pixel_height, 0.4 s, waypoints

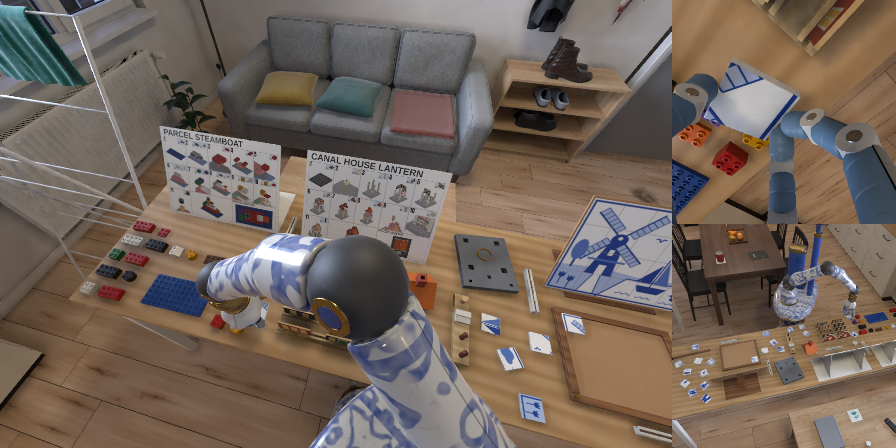R -209 704 212, 0 100 3, -6 3 -100, 32, tips 0 -58 148, 5 4 145, -8 3 147. Base. Head 45 54. Camera 788, 0 81 59, 100 0 0

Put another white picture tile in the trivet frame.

R308317108500545500485t500503500i497497499m503499499 B500500500
